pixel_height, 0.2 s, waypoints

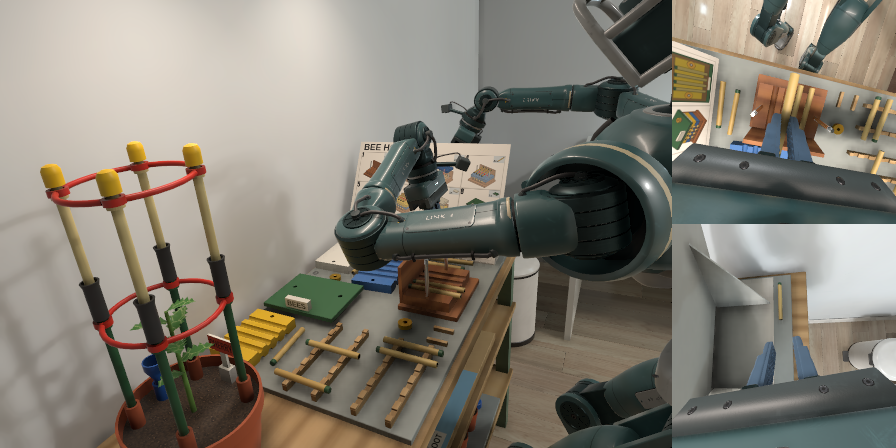R 285 372 1315, -49 85 19, 35 0 94, 26. L 178 407 910, 21 97 -12, -51 0 -86, 11. Base. Camera 566, -4 37 93, 99 11 0

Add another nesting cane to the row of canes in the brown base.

R432176155505510511500 L438231159500500500489 B500500500
